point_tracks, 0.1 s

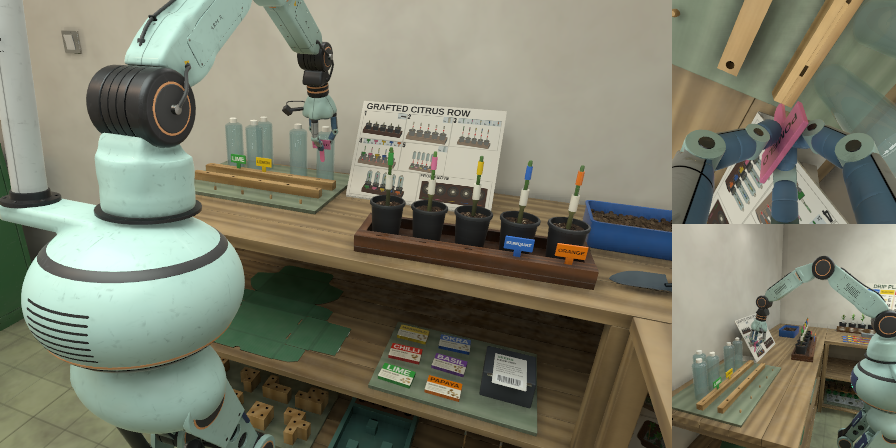R -40 -230 1358, 6 83 56, 36 -54 76, 0, tips 0 -11 146, 6 4 145, -5 4 145. Base. Camera 474, 2 -92 -39
0: (318.2, 103.8, 1.291)
1: (320.1, 145.3, 1.350)
2: (322.7, 142.4, 1.365)
3: (0.000, -0.011, 0.146)
4: (0.006, 0.004, 0.145)
5: (-0.005, 0.004, 0.145)
base: (0.000, 0.000, 0.000)

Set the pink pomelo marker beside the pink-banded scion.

0: (326.5, 94.5, 1.247)
1: (327.2, 138.7, 1.301)
2: (331.3, 134.3, 1.326)
3: (0.000, 0.007, 0.136)
4: (-0.015, -0.008, 0.129)
5: (0.016, -0.010, 0.129)
